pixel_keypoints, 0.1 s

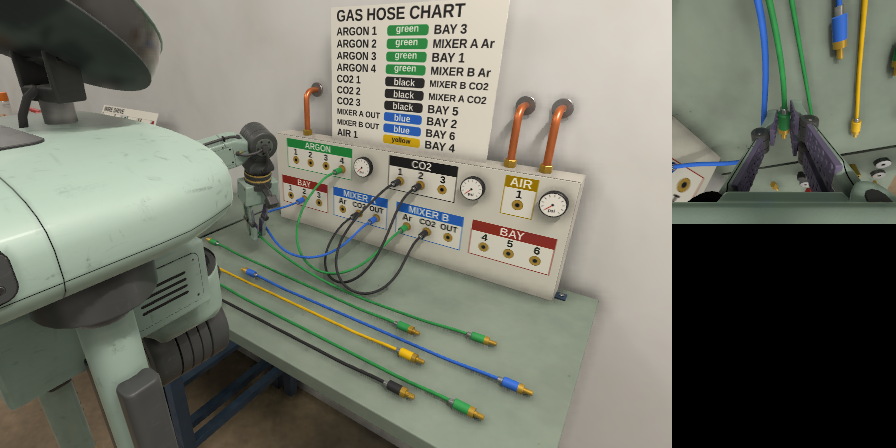R -203 15 1062, -12 82 56, -81 25 -53, 15. Base. Camera 519, -1 -91 -41

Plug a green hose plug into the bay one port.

R411432524418490520410492531
